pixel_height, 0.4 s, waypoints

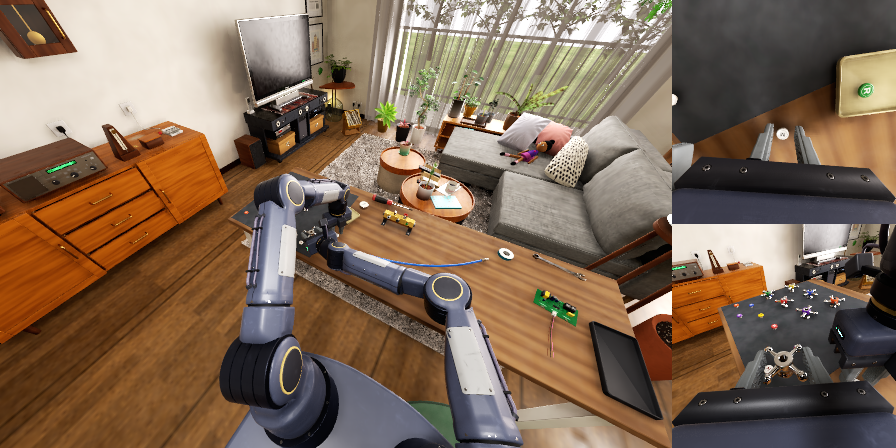R -88 658 578, -46 41 78, 86 0 51, 52. L 16 719 633, 0 100 0, 86 0 51, 29. Camera 736, 1 72 69, 100 -2 0

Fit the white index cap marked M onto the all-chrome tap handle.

R310232078500500500490 L336232017500500500483
